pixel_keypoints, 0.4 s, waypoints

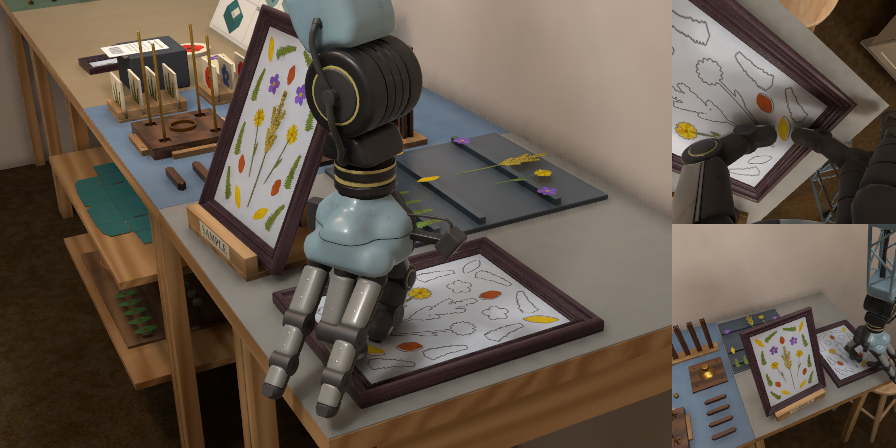R 33 125 998, 3 91 41, -53 36 -77, 17, tips 0 -21 158, 30 123 158, 0 19 160, -30 123 159. Camera 560, -4 -90 -44

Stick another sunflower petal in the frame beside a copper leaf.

R529519499538665497522687501t500500500i500501499m500499500r500502498
